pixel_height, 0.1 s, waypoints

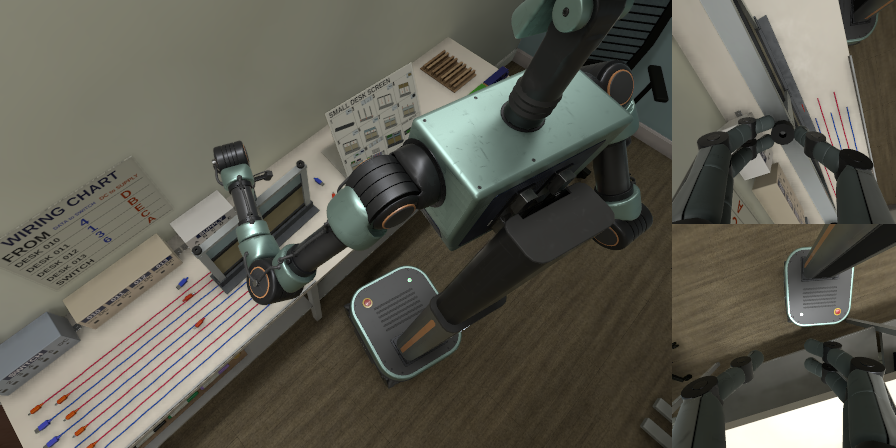R 485 1137 609, -1 100 -6, -89 -4 -46, 45, tips 0 -31 145, 12 30 146, -12 30 146. L -250 978 542, 0 100 2, 31 2 -95, 20, tips 0 19 145, 12 -18 146, -12 -18 145. Base. Camera 1271, 0 90 44, 100 0 0

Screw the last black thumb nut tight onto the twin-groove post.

R478208134500500500501t500500500i500500500m500500500 L251203292500500500505t500503500i500496500m500496500 B501500500
